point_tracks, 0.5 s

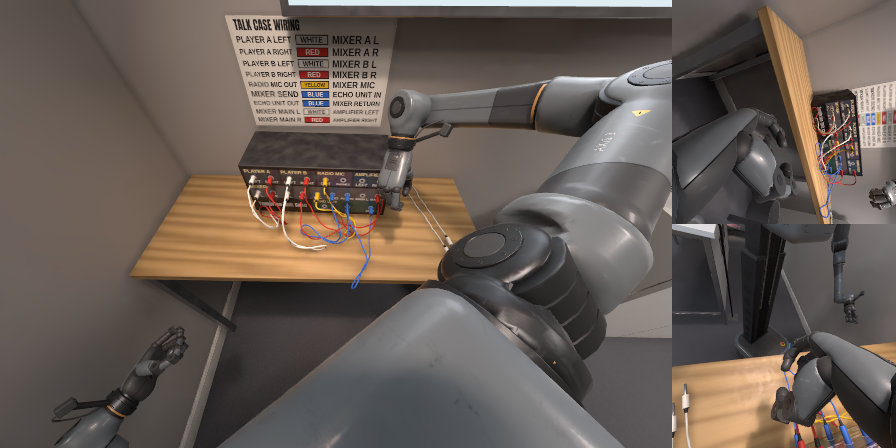R 177 -62 605, 33 58 74, -59 74 -32, 12, tips 17 26 108, 26 66 109, 6 44 75, -13 40 66. L -380 290 559, 86 -49 14, 33 34 -88, 12, tips 17 -26 108, 26 -66 109, 6 -44 75, -13 -40 67. Base. Head -35 52. Camera 1444, 0 -61 -79
0: (394.6, 165.6, 0.516)
1: (403.6, 195.7, 0.610)
2: (397.7, 204.2, 0.600)
3: (0.017, 0.026, 0.108)
4: (0.026, 0.066, 0.109)
5: (0.006, 0.044, 0.075)
6: (-0.013, 0.040, 0.066)
10: (135.5, 367.5, 0.542)
11: (181.0, 344.7, 0.545)
12: (184.4, 334.5, 0.573)
13: (0.017, -0.026, 0.108)
14: (0.026, -0.066, 0.109)
15: (0.006, -0.044, 0.075)
16: (-0.013, -0.040, 0.067)
base: (0.000, 0.000, 0.000)
head: (-0.616, 0.909)

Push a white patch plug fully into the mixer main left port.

0: (434.5, 169.4, 0.589)
1: (437.6, 206.0, 0.658)
2: (428.3, 209.8, 0.653)
4: (0.026, 0.067, 0.109)
6: (-0.014, 0.041, 0.066)
10: (135.5, 367.4, 0.542)
11: (181.1, 344.7, 0.545)
12: (184.5, 334.4, 0.573)
13: (0.017, -0.026, 0.107)
14: (0.026, -0.067, 0.109)
base: (0.000, 0.000, -0.001)
